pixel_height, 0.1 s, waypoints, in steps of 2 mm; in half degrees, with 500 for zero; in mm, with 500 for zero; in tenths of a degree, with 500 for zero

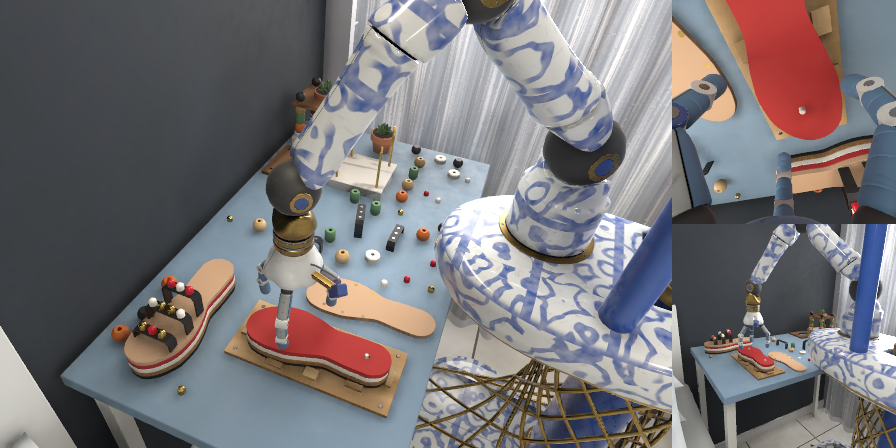R -34 632 519, 0 100 1, -94 0 -33, 116, tips 0 -66 147, 57 32 146, -57 33 147. Base. Camera 1490, 4 65 76, 100 -6 0

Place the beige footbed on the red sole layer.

R328286424500500500501t500501500i500500500m500500500 B500501500
